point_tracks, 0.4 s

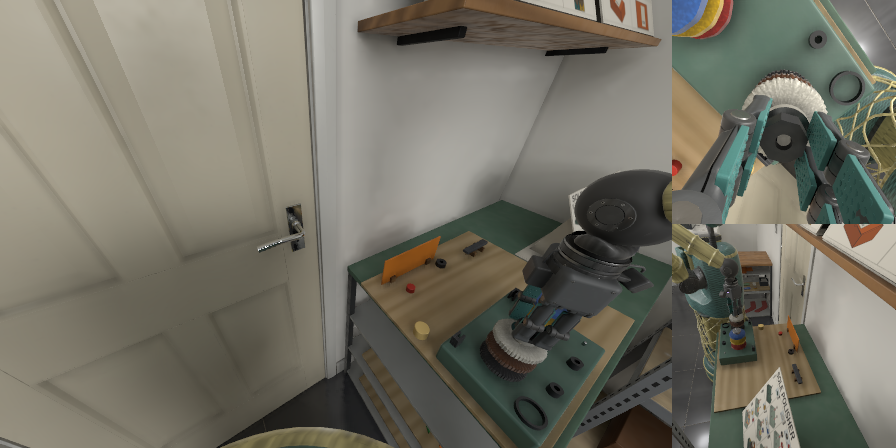R 337 173 386, 0 83 56, -45 50 -74, 32. Camera 562, 0 -83 -56
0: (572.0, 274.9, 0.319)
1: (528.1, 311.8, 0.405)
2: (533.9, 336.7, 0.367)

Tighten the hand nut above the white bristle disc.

0: (571.8, 274.4, 0.318)
1: (527.3, 308.8, 0.409)
2: (534.5, 339.7, 0.362)
